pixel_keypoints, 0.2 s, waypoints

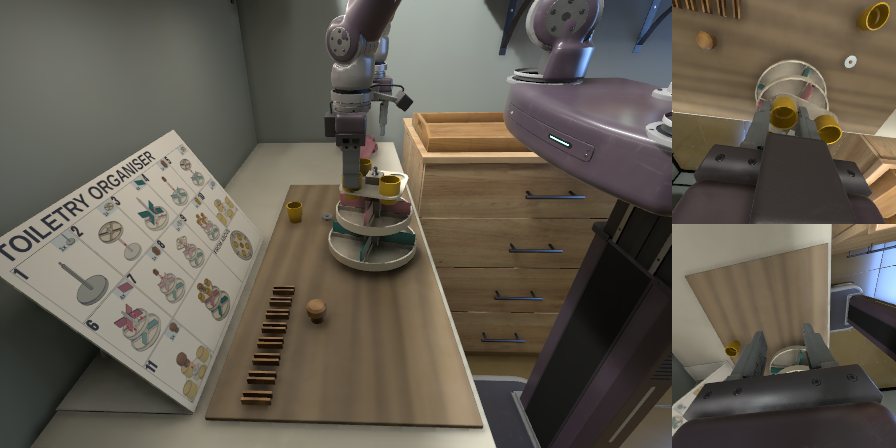R 85 -236 837, 2 85 53, 100 0 -4, 51. L 29 -90 625, 2 85 53, 8 -53 85, 37. Base. Camera 449, -2 -85 -52

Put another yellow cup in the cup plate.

R534282500 L515329500515416510514439489 B500500500
